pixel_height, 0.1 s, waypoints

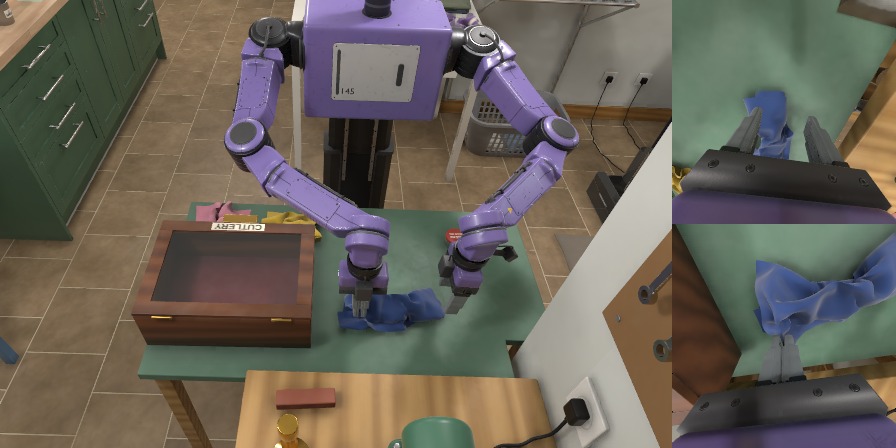R 84 854 547, 0 99 -11, 100 0 -1, 5. L 274 833 572, -8 100 0, 0 0 -100, 60. Base. Camera 931, 3 73 68, 100 -4 0

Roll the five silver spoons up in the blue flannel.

R359303083501500500499 L448294097500500501500 B500500500
